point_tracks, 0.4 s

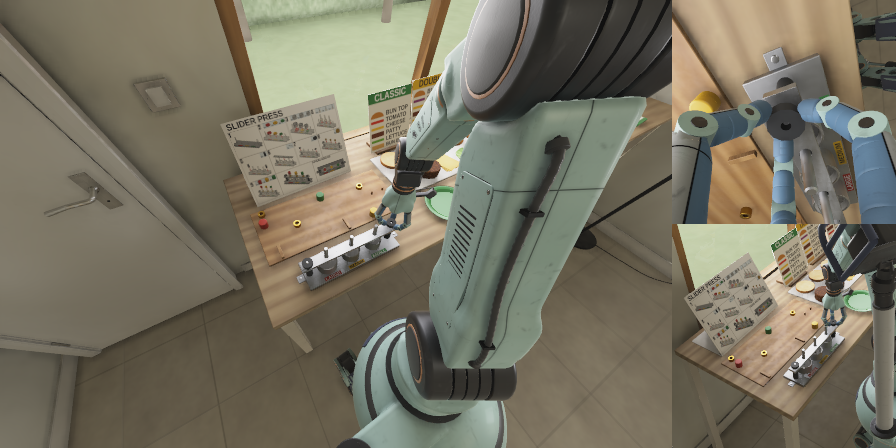R 175 -8 706, 0 59 81, -40 74 -54, 25, tips 0 -20 146, 18 11 147, -18 10 146. Base. Head -30 55. Camera 670, 0 -58 -82
0: (399.4, 194.1, 0.609)
1: (392.5, 215.2, 0.718)
2: (388.7, 225.8, 0.694)
3: (0.000, -0.020, 0.146)
4: (0.018, 0.011, 0.147)
5: (-0.018, 0.010, 0.146)
base: (0.000, 0.000, 0.000)
head: (-0.524, 0.955)

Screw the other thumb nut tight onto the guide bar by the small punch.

0: (399.1, 195.4, 0.611)
1: (391.7, 217.8, 0.717)
2: (389.1, 225.0, 0.700)
3: (0.000, -0.012, 0.143)
4: (0.008, 0.005, 0.142)
5: (-0.007, 0.004, 0.141)
